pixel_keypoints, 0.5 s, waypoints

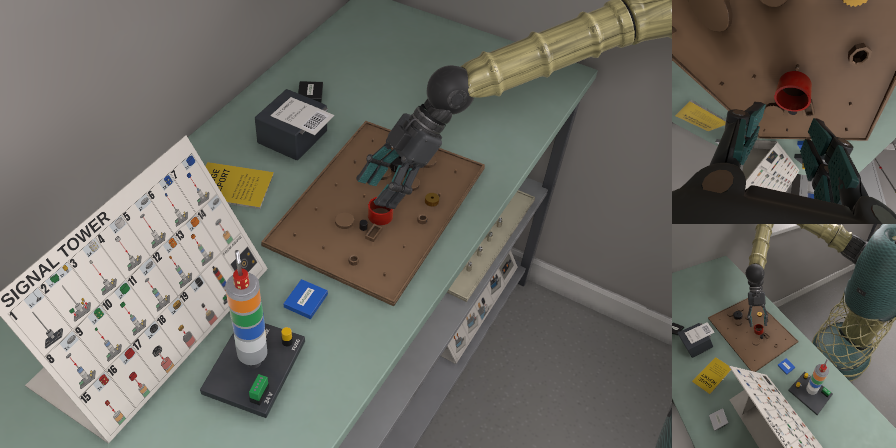R 83 -69 1466, -54 74 40, 45 65 -61, 59. Base. Camera 1122, 0 -68 -74

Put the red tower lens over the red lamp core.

R576396520531449519551487519 B500500500
